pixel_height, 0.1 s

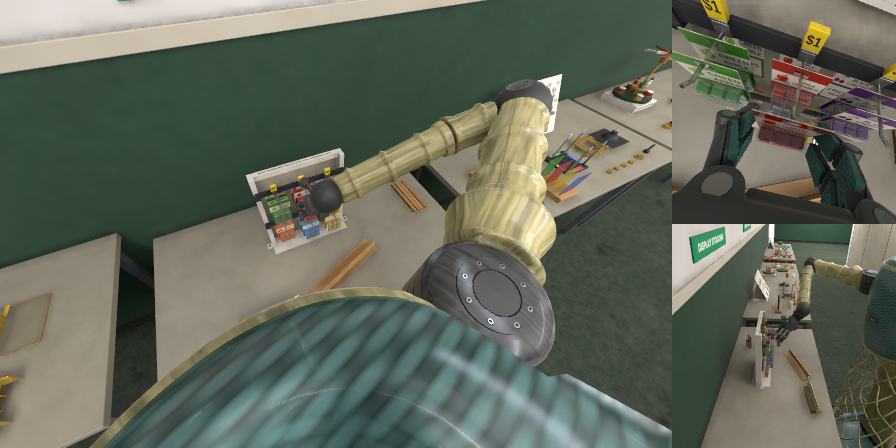R -82 658 557, -25 81 53, 91 0 43, 72. Base. Head -43 54. Camera 941, 0 81 59, 100 0 0

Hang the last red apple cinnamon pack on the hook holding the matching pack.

R309203279502500501497 B500500500
